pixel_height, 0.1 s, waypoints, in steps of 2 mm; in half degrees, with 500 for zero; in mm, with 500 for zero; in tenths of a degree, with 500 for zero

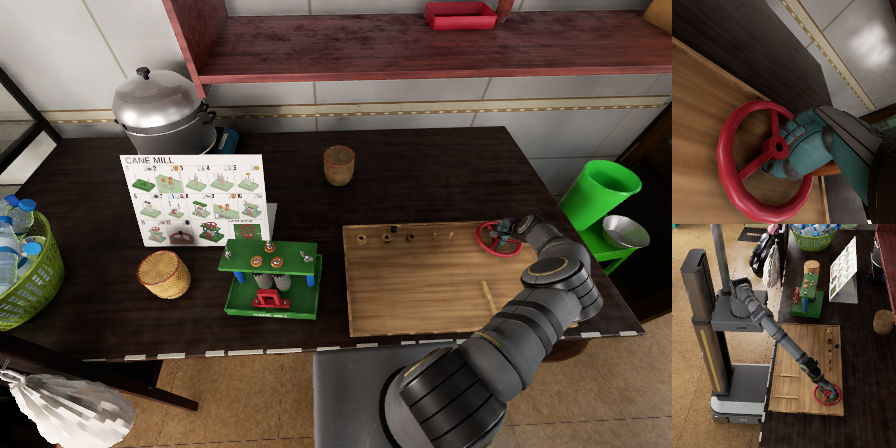R 530 779 548, 1 100 1, 33 -1 94, 35, tips 13 15 104, 18 63 105, 4 62 106. Base. Camera 1543, 0 79 61, 100 0 0

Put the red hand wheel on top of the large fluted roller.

R499237383499500502491t500504500i500499500m500492500 B500500500
